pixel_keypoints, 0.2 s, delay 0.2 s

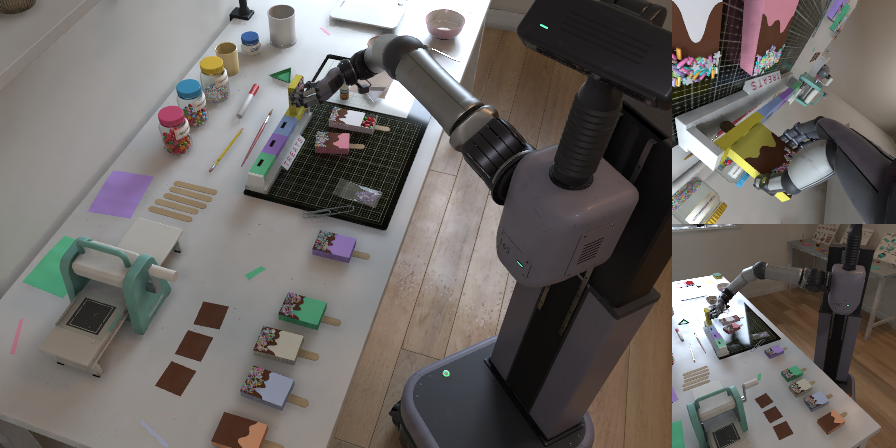R -90 -325 1626, -90 -3 44, -31 75 -59, 51, tips 15 7 105, 18 70 106, 3 70 105, -11 69 102. Base. Camera 1122, -1 -66 -75

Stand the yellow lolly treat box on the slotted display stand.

R506300500470286504456323495t496489499i500513499m500517499r500519498 B500500500
